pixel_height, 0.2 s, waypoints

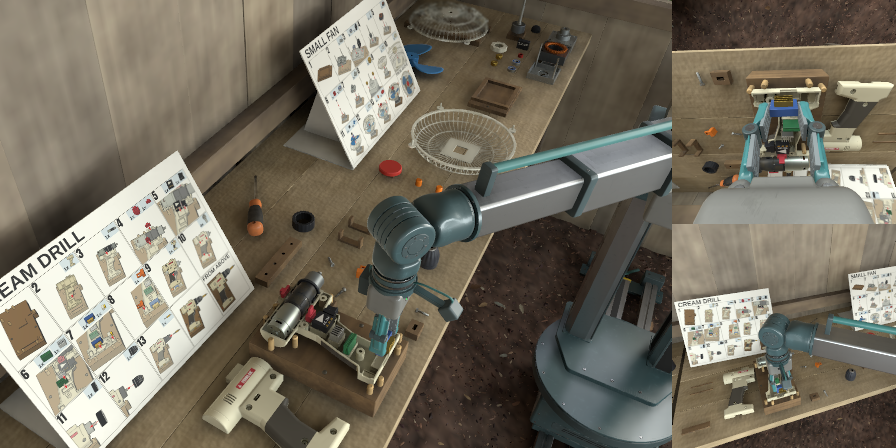R 116 804 628, 0 100 0, -45 1 -89, 35. Base. Camera 920, 3 67 74, 100 -5 0

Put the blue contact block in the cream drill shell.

R382339113500501500465 B500500500
